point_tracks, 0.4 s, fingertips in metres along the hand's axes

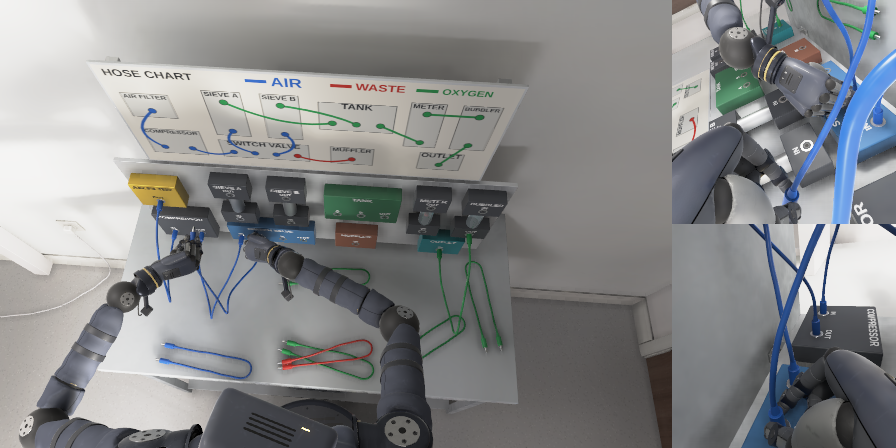R -217 53 1458, 0 -35 94, -100 2 0, 0, tips 18 37 124, 16 59 126, 7 45 63, -10 43 55, -22 42 50. L -374 42 1292, 9 -75 65, -100 -8 5, 1, tips 14 -35 124, 16 -57 125, 7 -45 62, -10 -43 56, -22 -42 51. Base. Camera 1442, -1 -42 -91
0: (254.9, 258.2, 1.346)
1: (264.4, 241.1, 1.458)
2: (257.6, 241.2, 1.458)
3 thumb: (0.018, 0.037, 0.124)
4 index: (0.016, 0.059, 0.126)
5 middle: (0.007, 0.045, 0.063)
6 ring: (-0.010, 0.043, 0.055)
7 little: (-0.022, 0.042, 0.050)
10: (177.5, 277.3, 1.214)
11: (187.4, 238.9, 1.292)
12: (195.3, 239.6, 1.291)
13 thumb: (0.014, -0.035, 0.124)
14 index: (0.016, -0.057, 0.125)
15 middle: (0.007, -0.045, 0.062)
16 ring: (-0.010, -0.043, 0.056)
17 little: (-0.022, -0.042, 0.051)
base: (0.000, 0.000, 0.000)

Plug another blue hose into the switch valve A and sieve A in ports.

0: (254.5, 258.9, 1.345)
1: (264.1, 241.9, 1.458)
2: (257.2, 242.0, 1.458)
3 thumb: (0.019, 0.065, 0.111)
4 index: (0.022, 0.027, 0.110)
6 ring: (-0.010, 0.043, 0.056)
7 little: (-0.021, 0.042, 0.051)
10: (177.3, 276.6, 1.215)
11: (187.4, 238.4, 1.294)
12: (194.9, 239.0, 1.293)
13 thumb: (0.019, -0.064, 0.111)
14 index: (0.022, -0.028, 0.110)
16 ring: (-0.011, -0.043, 0.055)
